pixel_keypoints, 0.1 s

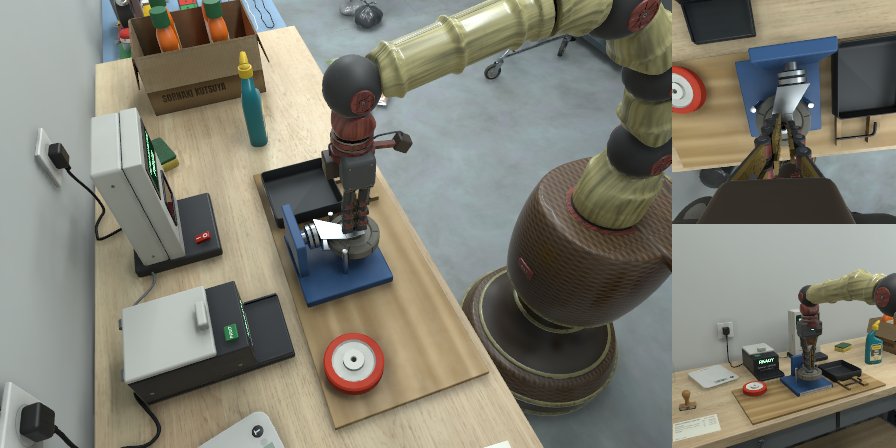R 30 -8 835, 3 64 77, -25 -74 63, 9. Camera 754, -3 -64 -77

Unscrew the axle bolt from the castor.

R515421501521498505512487496
